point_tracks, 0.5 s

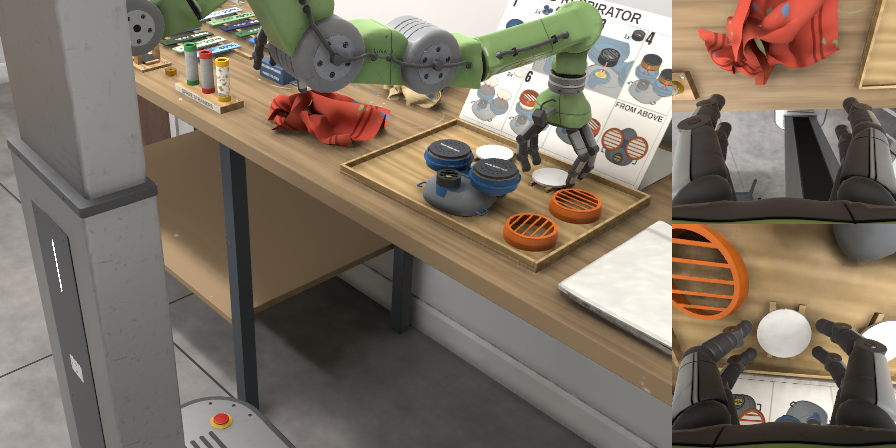R 384 -98 1511, -1 86 51, -76 -33 56, 69, tips 19 -42 147, 18 43 146, -18 43 147, -18 -43 147. L -91 -284 1603, 0 86 51, 61 40 -68, 126, tips 18 74 147, 18 -74 147, -18 -74 147, -18 74 147. Base. Camera 716, 0 -86 -51
0: (562.2, 103.9, 1.450)
1: (576.0, 175.0, 1.486)
2: (530.3, 159.9, 1.536)
3: (0.019, -0.042, 0.147)
4: (0.018, 0.043, 0.146)
5: (-0.018, 0.043, 0.147)
6: (-0.018, -0.043, 0.147)
10: (284.5, 7.6, 1.542)
11: (309.3, 82.4, 1.553)
12: (264.6, 60.3, 1.653)
13: (0.018, 0.074, 0.147)
14: (0.018, -0.074, 0.147)
15: (-0.018, -0.074, 0.147)
16: (-0.018, 0.074, 0.147)
base: (0.000, 0.000, 0.000)

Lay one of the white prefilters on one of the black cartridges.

0: (561.5, 109.8, 1.456)
1: (568.6, 178.1, 1.499)
2: (536.1, 167.3, 1.535)
3: (0.019, -0.035, 0.147)
4: (0.018, 0.034, 0.146)
5: (-0.018, 0.034, 0.147)
6: (-0.018, -0.034, 0.147)
10: (284.6, 7.6, 1.542)
11: (309.4, 82.4, 1.553)
12: (264.6, 60.3, 1.653)
